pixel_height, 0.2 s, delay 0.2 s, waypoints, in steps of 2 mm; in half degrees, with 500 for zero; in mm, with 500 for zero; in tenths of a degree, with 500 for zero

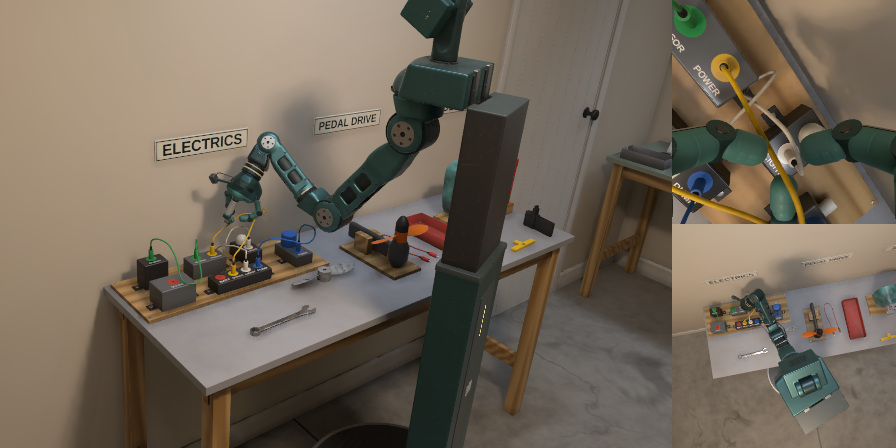R -220 818 1809, -26 95 19, 39 -8 92, 24, tips 0 -21 136, 18 10 137, -17 10 137. Base. Camera 1773, 4 41 91, 100 -9 0

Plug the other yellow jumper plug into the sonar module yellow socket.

R253205488550485520500t500499501i501500500m500501500 B500500500
